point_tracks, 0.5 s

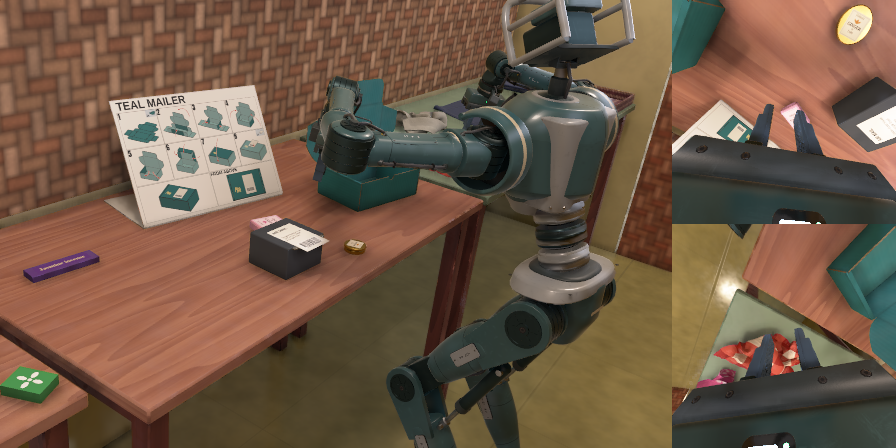R 384 -260 1999, -28 81 51, -95 -14 -29, 30. L -38 -122 1656, -26 81 52, -18 49 -85, 30. Base. Camera 723, 10 -91 -41
0: (486.5, 93.2, 1.938)
1: (477.9, 133.1, 2.006)
2: (462.2, 129.9, 1.991)
10: (331.8, 126.5, 1.593)
11: (316.6, 176.0, 1.635)
12: (320.9, 167.0, 1.677)
base: (0.000, 0.000, 0.000)

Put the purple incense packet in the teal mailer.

0: (486.5, 93.1, 1.937)
1: (478.0, 133.1, 2.005)
2: (462.2, 129.9, 1.990)
10: (331.8, 127.0, 1.593)
11: (316.5, 176.5, 1.635)
12: (320.8, 167.5, 1.677)
base: (-0.007, 0.038, -0.014)
